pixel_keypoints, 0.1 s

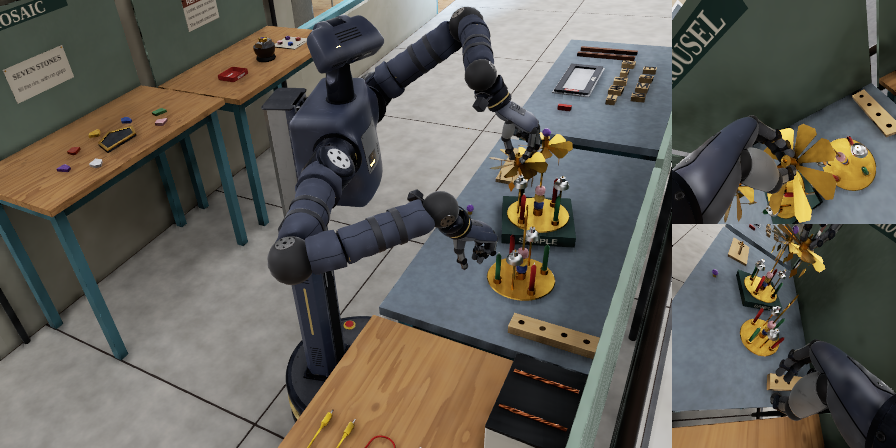R 305 81 1347, 11 81 58, 82 -40 41, 23, tips 15 27 125, 23 66 126, 6 65 125, -10 41 65, -22 39 59. L 447 -167 1460, 9 81 58, -93 -14 34, 9, tips 15 -33 124, 24 -56 125, 6 -57 126, -10 -43 56, -22 -42 51. Base. Camera 1103, -11 -81 -58

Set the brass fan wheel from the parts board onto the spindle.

R634487500625559499641545501t500499500i500500500m500500500r500500500l501500499 L694343471685411471694412473t500486496i498507498m500509496r500500500l501500501 B500500500
